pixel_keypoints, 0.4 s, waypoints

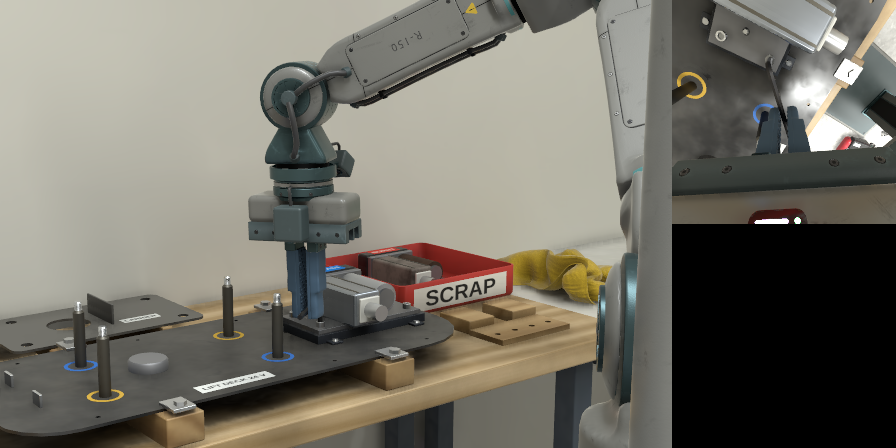R -30 88 1170, 3 99 16, 93 3 -38, 7. Camera 1192, 0 -98 -19

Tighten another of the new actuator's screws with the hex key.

R455454504448616505464620505
